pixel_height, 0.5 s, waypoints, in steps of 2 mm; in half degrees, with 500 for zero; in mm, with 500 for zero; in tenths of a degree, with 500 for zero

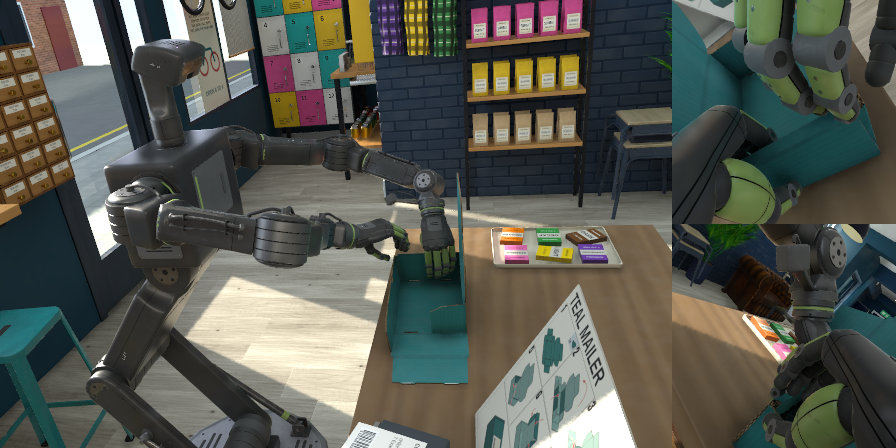R 65 614 1201, 44 87 23, 77 -50 39, 25, tips 16 30 123, 21 69 124, 4 71 125, -13 72 121, -28 74 109. L 161 675 1195, -1 100 -3, 3 3 100, 5, tips 16 -39 123, 21 -58 125, 4 -61 126, -12 -63 120, -28 -70 109. Base. Camera 1523, -5 40 92, 99 12 0

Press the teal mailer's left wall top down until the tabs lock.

R397254451500500500509t499492501i500502501m500500501r500500500l500500500 L431271423500500500496t503483493i500506498m500503499r500502500l500499500 B500500501
